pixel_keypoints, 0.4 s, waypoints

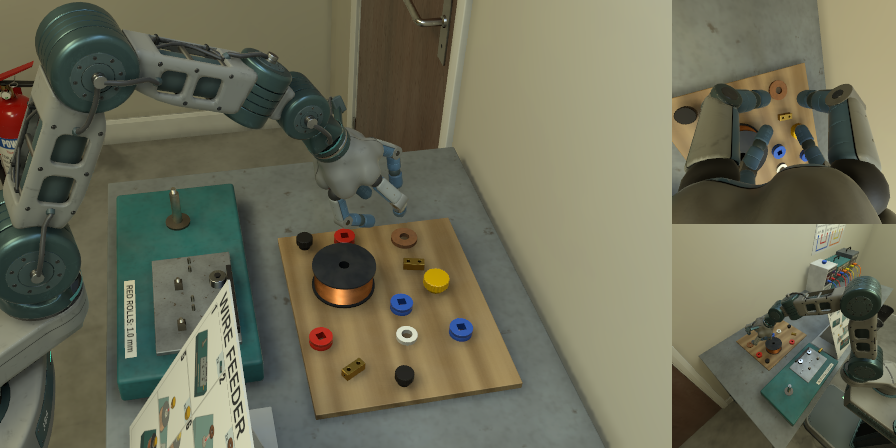R 70 -39 1286, 47 45 76, 67 38 -64, 54, tips 0 -37 158, 36 0 158, 0 36 158, -36 0 158. Base. Camera 959, 2 -74 -67

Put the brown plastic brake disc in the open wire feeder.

R566414560552480547583510556t500500500i499500500m500499500r500500500 B500500500
